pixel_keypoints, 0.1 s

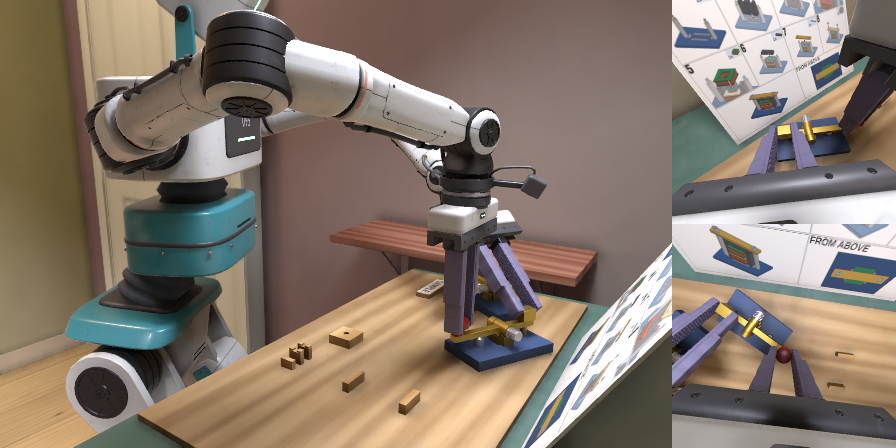R 172 134 710, 0 98 22, -59 18 -79, 27. L 282 124 765, 32 78 -54, -91 9 -41, 24. Base. Camera 359, 0 -98 -22

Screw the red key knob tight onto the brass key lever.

R626517500628635494614648505 L647526500680622506690620493 B500500500
